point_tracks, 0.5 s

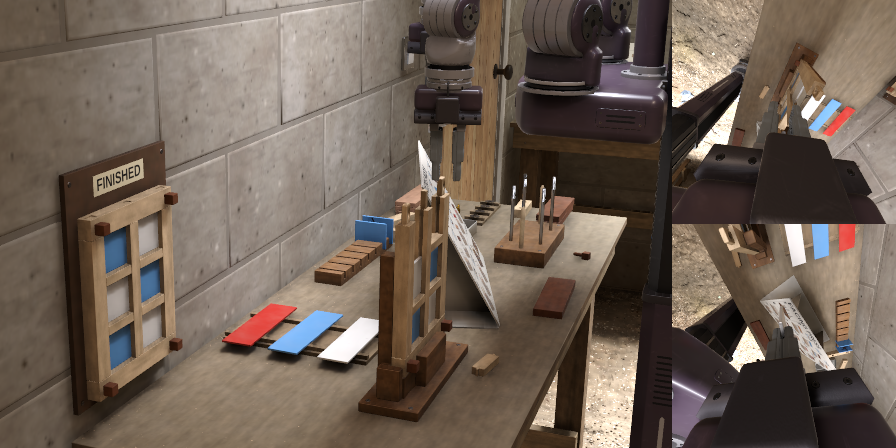R 173 -221 1816, -1 96 29, -89 -14 43, 4. L 161 -77 1533, 0 96 27, -99 -4 13, 19. Base. Camera 710, 1 -96 -27
0: (438.4, 24.8, 1.780)
1: (442.0, 95.7, 1.810)
2: (429.1, 94.4, 1.821)
10: (447.9, 88.0, 1.500)
11: (432.1, 169.7, 1.536)
12: (458.9, 170.5, 1.531)
base: (0.000, 0.000, 0.000)

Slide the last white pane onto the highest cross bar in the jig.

0: (450.5, 17.2, 1.753)
1: (453.6, 89.2, 1.784)
2: (442.2, 88.5, 1.791)
10: (447.9, 88.0, 1.501)
11: (432.1, 169.6, 1.536)
12: (458.8, 170.5, 1.531)
